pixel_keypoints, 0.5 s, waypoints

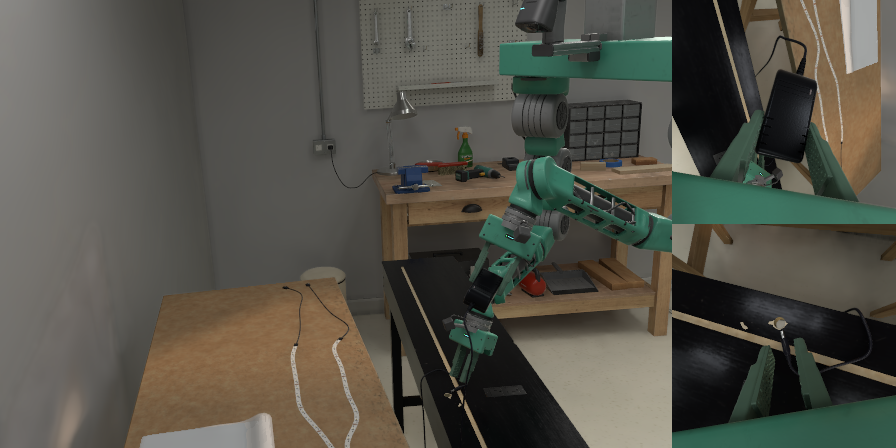R 303 388 1650, -33 95 2, -54 -20 82, 26. L 304 129 1351, -42 90 8, -87 -43 26, 48. Base. Camera 1633, -6 -96 -28

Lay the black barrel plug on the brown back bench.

R633677501623750501611740501 L673514500634583499661603501 B500500500
